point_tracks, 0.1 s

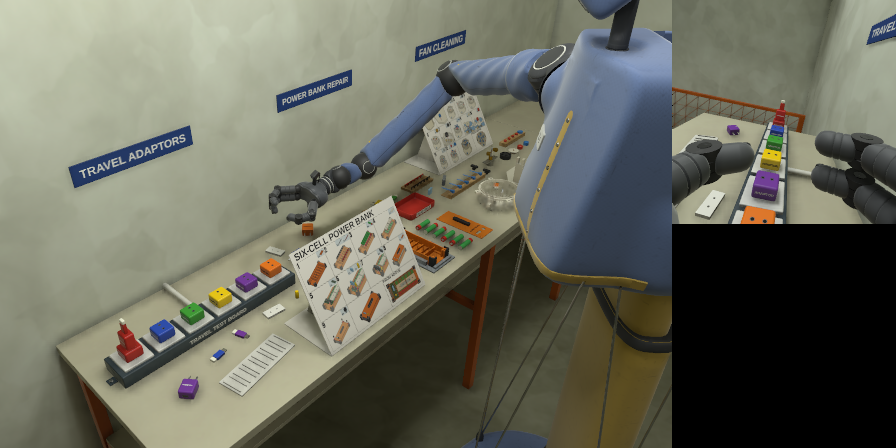R -166 -34 1738, -67 45 -59, -74 -47 49, 47, tips 0 -36 161, 15 34 162, -15 34 162. Base. Camera 1134, -1 -84 -54
0: (307.8, 195.0, 1.808)
1: (287.7, 216.9, 1.721)
2: (272.3, 206.7, 1.754)
3: (0.000, -0.036, 0.161)
4: (0.015, 0.034, 0.162)
5: (-0.015, 0.034, 0.162)
base: (0.000, 0.000, 0.000)

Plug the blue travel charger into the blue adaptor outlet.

0: (310.8, 191.9, 1.822)
1: (292.8, 221.1, 1.756)
2: (275.9, 205.5, 1.770)
3: (0.000, -0.039, 0.163)
4: (0.015, 0.037, 0.164)
5: (-0.015, 0.037, 0.164)
